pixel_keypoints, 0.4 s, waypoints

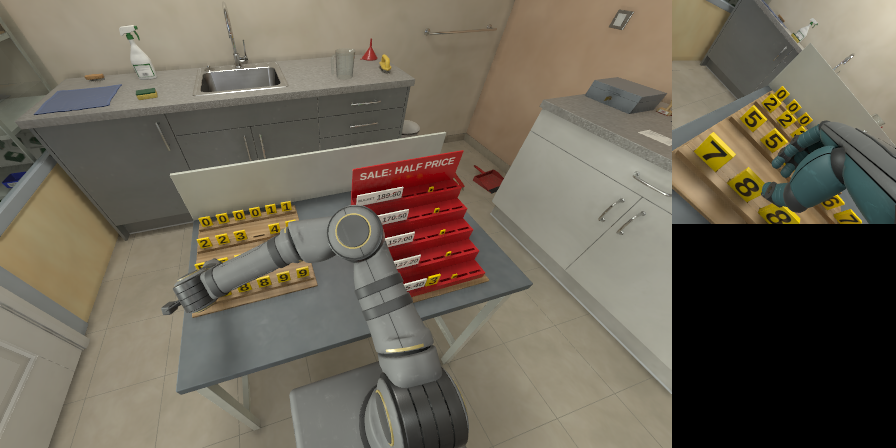R -305 153 704, -4 59 81, -28 -78 55, 17, tips 13 24 104, 18 54 106, 3 54 105. Base. Head -17 46. Camera 703, 0 -70 -72

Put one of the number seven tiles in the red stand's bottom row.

R341566504361609501361585507t500500500i500500500m500500500 B500499501 E495501
